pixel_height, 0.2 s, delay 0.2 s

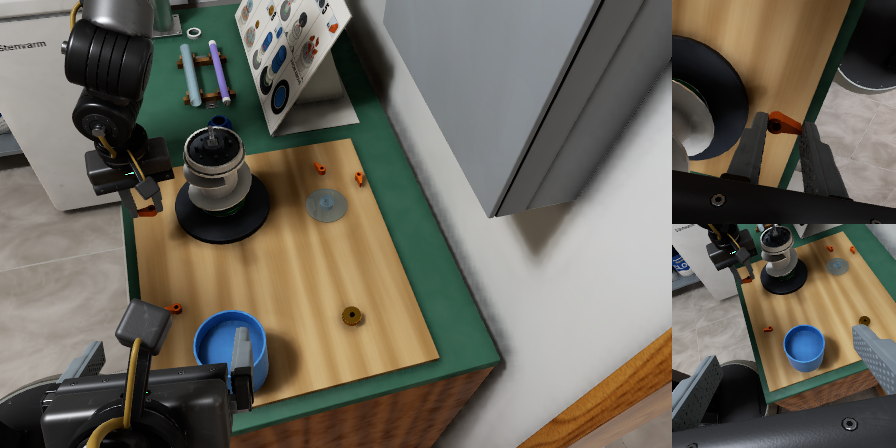R -112 448 183, -8 65 76, 99 -3 12, 110. L -258 717 534, 1 100 0, -94 1 -34, 27. Camera 837, 5 81 58, 100 -6 0

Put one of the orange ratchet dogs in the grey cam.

R168349390500500500500 L152169185500434500473
